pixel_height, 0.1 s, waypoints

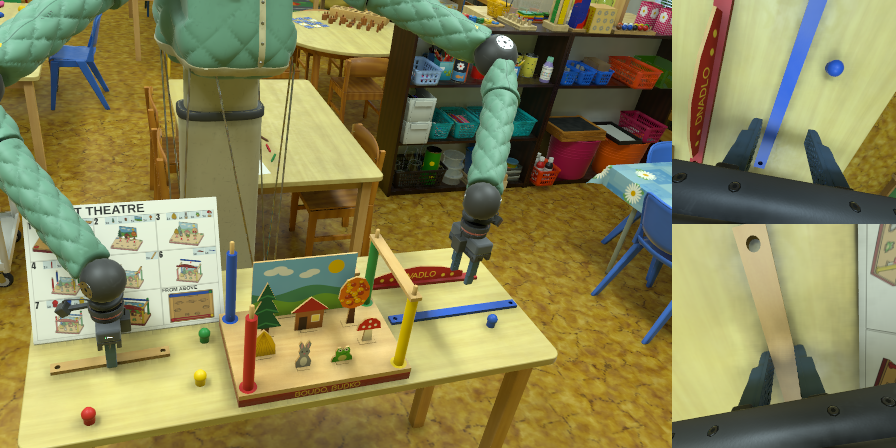R -379 990 963, -1 100 0, -34 0 94, 25. L 415 868 1224, 0 100 0, 41 0 -91, 50. Camera 1006, 6 53 85, 99 -11 0

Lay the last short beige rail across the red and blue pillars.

R110356015501500499475 L461284095500511499500
